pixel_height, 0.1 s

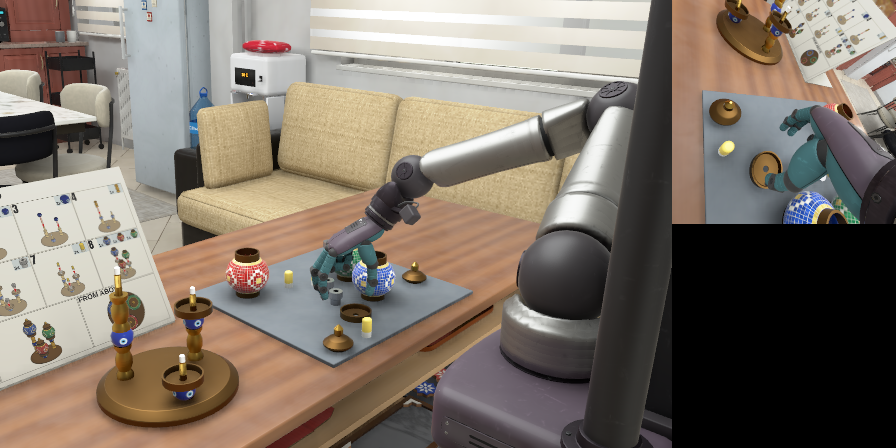R 32 500 1133, 0 100 0, -99 0 -15, 68, tips 15 5 124, 24 88 125, 6 89 125, -10 40 66, -22 39 60. Base. Camera 566, 1 31 95, 100 -2 0

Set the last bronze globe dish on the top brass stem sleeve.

R356297046500495500501t500499500i500500500m500500500r500500500l500500500 B500500500
